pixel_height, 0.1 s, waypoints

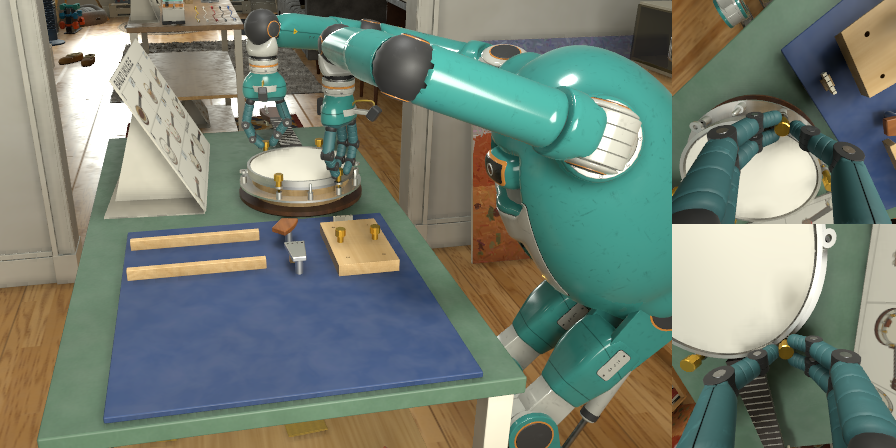R -147 479 1514, 0 100 -1, -100 0 -9, 8, tips 0 -14 145, 12 12 146, -12 12 146. L 5 480 1339, 0 100 0, -45 0 -89, 8, tips 0 14 145, 12 -11 145, -12 -12 145. Base. Camera 568, 0 41 91, 100 0 0

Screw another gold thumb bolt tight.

R265139089500567500492t500508497i500494497m500495498 L337167089500568500492t500490496i500506498m500506498 B500499500
